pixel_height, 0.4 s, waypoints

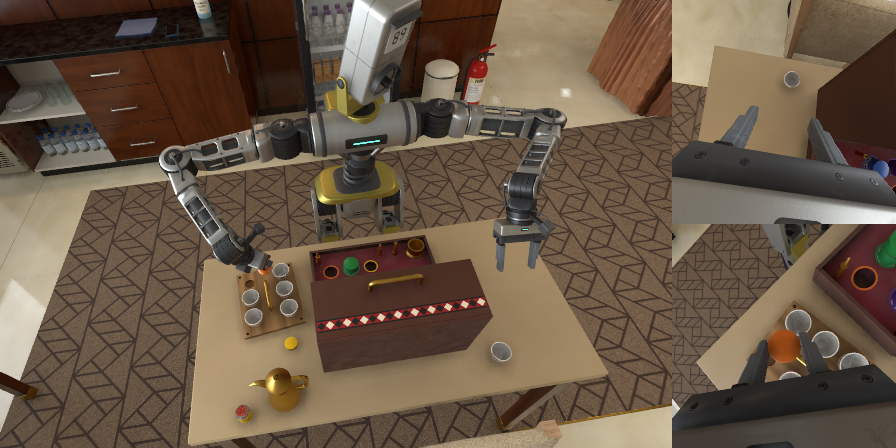R -271 967 665, 18 88 43, 92 1 -40, 42. L 420 846 549, 4 87 -48, -100 0 -7, 70. Base. Camera 1105, -4 77 64, 100 5 0

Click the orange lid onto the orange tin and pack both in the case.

R315255134500509500490 L515264259 B500500500
